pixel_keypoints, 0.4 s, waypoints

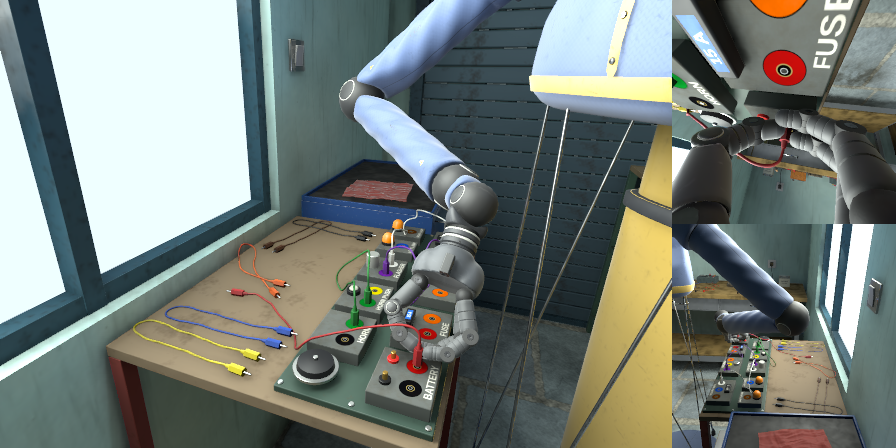R 124 197 611, -41 88 -25, 87 30 -40, 0, tips 0 -10 160, 15 -1 158, -15 18 162. Base. Camera 453, 1 -93 -36

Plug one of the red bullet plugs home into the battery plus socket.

R606578484571682500593696489t500490500i500516501m500508499 B500500500
